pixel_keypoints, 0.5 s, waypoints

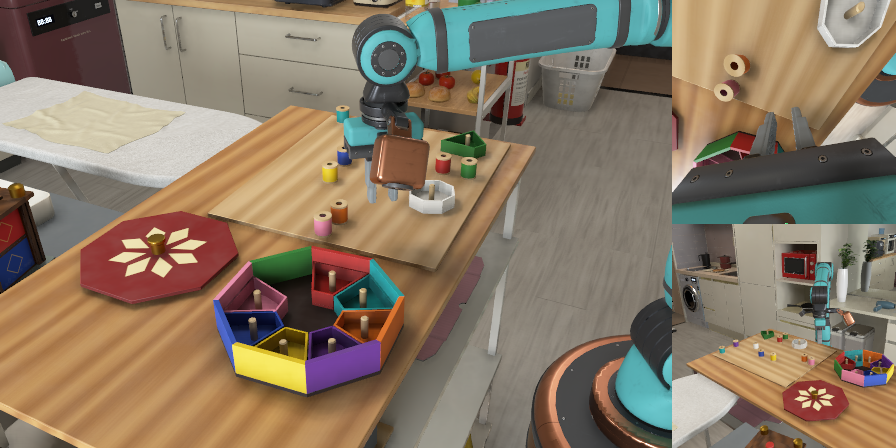R 72 -48 1016, 3 86 51, 98 -11 15, 23. Base. Camera 579, -2 -86 -52

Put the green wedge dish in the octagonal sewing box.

R602281649587378645610378638 B500500500
